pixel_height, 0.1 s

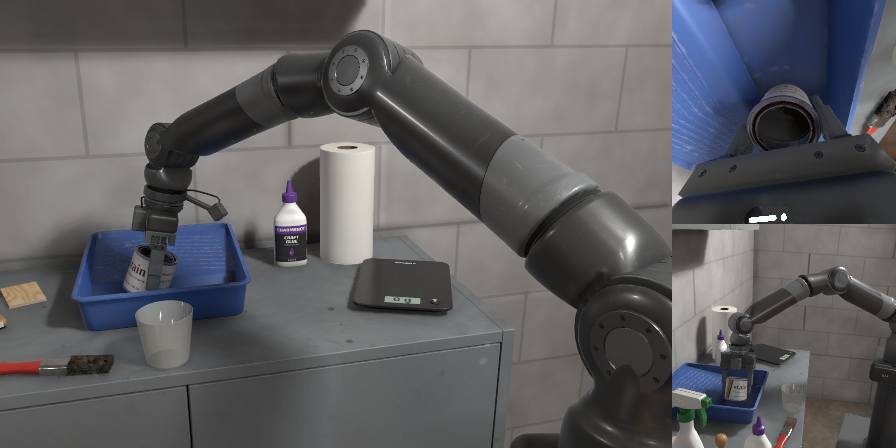R -310 412 1007, -21 98 -5, 27 1 -96, 73. Camera 472, 0 30 95, 100 0 0

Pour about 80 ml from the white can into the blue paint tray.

R151272062497500508494
